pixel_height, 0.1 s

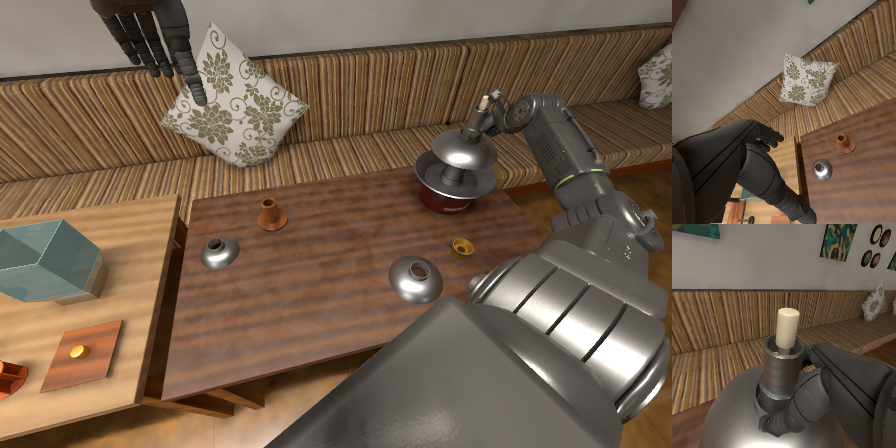R 385 408 668, -46 83 32, 57 -1 82, 55, tips 13 4 105, 20 71 105, 5 72 105, -9 36 47, -18 35 43. L -171 124 314, 0 100 0, 58 0 -81, 81, tips 13 10 103, 18 -89 104, 3 -90 105, -11 -90 102, -24 -88 86. Camera 668, 0 77 64, 100 0 0

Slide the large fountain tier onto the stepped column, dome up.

R469136250500500500485t501521498i499490499m500489498r500500500l500500500 L184079544500500500500
